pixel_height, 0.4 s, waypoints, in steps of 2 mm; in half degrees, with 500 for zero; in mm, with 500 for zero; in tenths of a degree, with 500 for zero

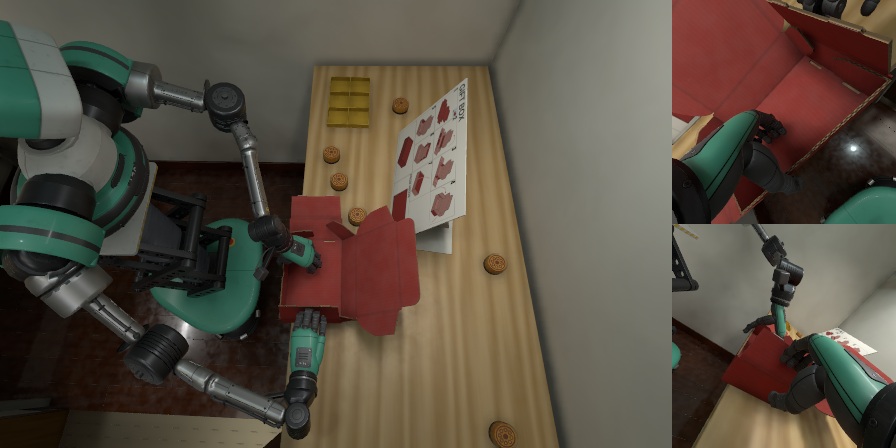R -103 881 103, 3 87 49, 4 -49 87, 49, tips 15 15 124, 21 79 125, 4 79 125, -12 78 121, -28 80 109. L -145 950 285, -27 96 4, -94 -27 19, 72, tips 15 -2 124, 20 -88 125, 4 -90 124, -13 -87 121, -27 -89 109. Base. Camera 1758, -3 92 40, 100 3 0

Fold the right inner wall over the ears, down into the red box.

R307316437478496501488t500508499i500494500m500497500r500493500l500494500 L295265400501500504496t500496501i500501500m500497501r500500500l500500500 B500500500
